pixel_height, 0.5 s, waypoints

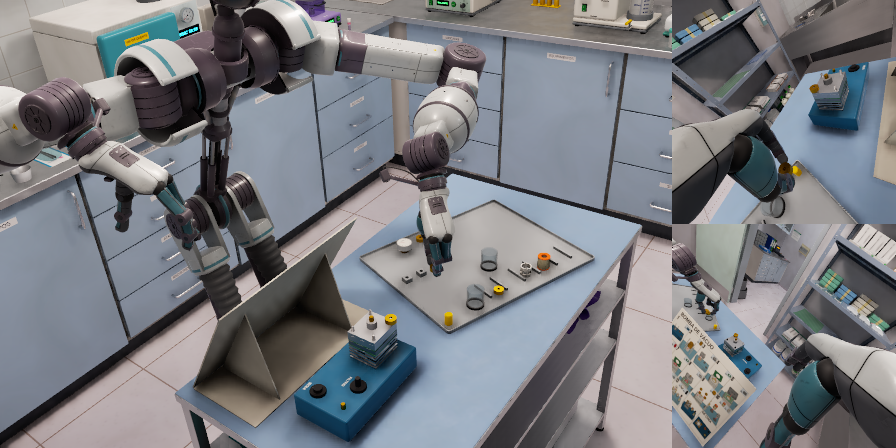R -363 610 1003, 0 100 1, 93 0 -37, 119, tips 21 -14 152, 30 130 154, 6 130 155. L 146 928 1285, 0 100 0, -21 0 98, 8, tips 21 -39 153, 23 -79 155, 9 -56 78. Base. Camera 1075, -5 53 85, 100 8 0

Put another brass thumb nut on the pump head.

R155228465500500500500t500500500i500500500m500500500 L378287195500513500492t501492498i501508498m500500500 B500500500
